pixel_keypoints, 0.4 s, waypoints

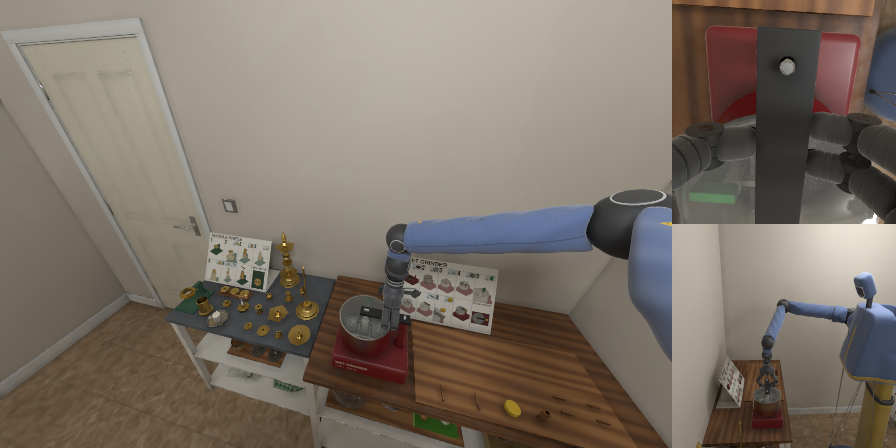R 199 354 840, 1 88 48, -25 47 -85, 31, tips 0 -29 159, 15 25 160, -15 25 160. Base. Camera 1761, 0 -87 -50

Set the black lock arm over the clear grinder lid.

R555604500552629505551649494t500498500i500501500m500501500 B500500500
